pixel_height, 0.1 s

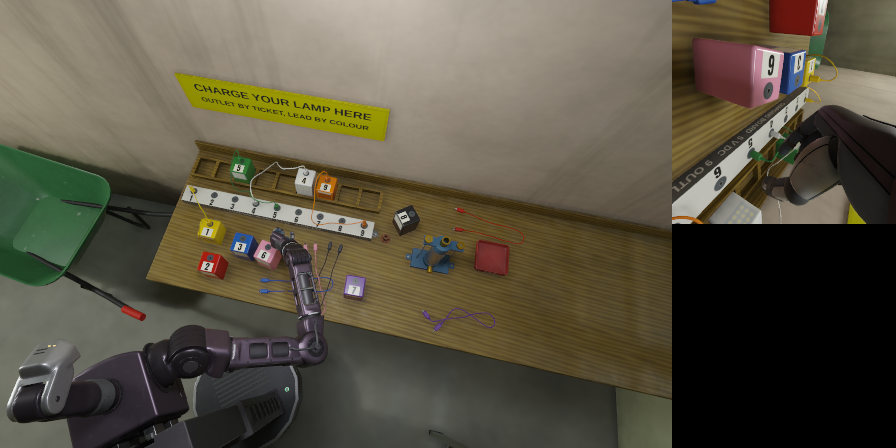R -192 1225 454, 19 63 75, -98 17 10, 17, tips 12 19 104, 13 60 105, 6 37 62, -8 34 55, -18 33 50. Base. Camera 1387, -1 93 37, 100 1 0

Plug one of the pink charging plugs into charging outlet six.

R285233161500500500499t500500500i500500500m500500500r500499500l500500500 B475470499
